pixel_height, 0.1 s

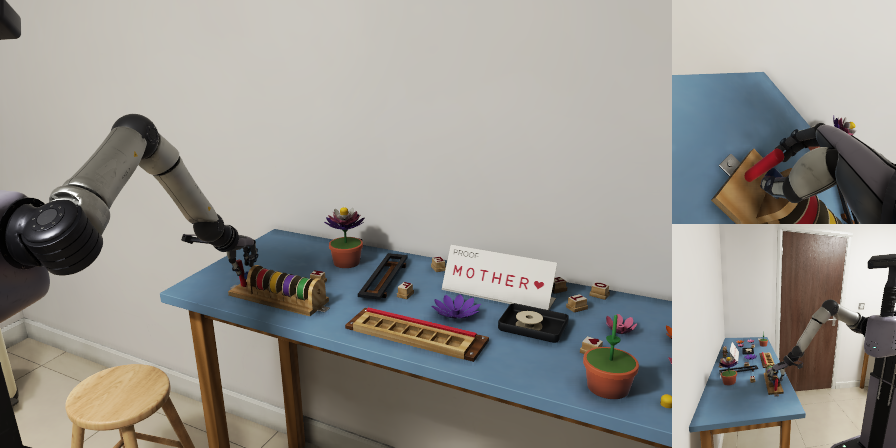R -269 672 1507, 5 98 17, 52 -17 84, 30, tips 13 18 105, 20 60 105, 6 60 106, -8 34 55. Base. Camera 740, -2 35 94, 100 5 0

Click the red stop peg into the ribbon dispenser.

R242260083500500500499t500500500i500501500m500500500r500499499 B500500500
